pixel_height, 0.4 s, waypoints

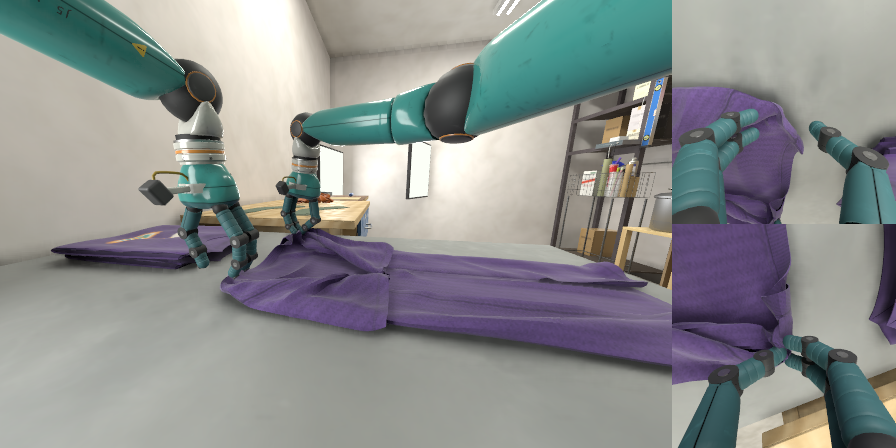R -91 114 557, -12 98 18, -88 -18 43, 0, tips 0 -6 142, 12 7 144, -12 7 144. L -180 118 332, 3 100 9, -94 0 33, 56, tips 0 37 146, 12 -36 147, -12 -36 146. Base. Head -28 10. Camera 171, 0 17 98, 100 0 0

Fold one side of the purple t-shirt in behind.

R299230055500500500500t500523486i500480490m500479489 L222259055500500500501t500501500i500500500m500500500 E501500
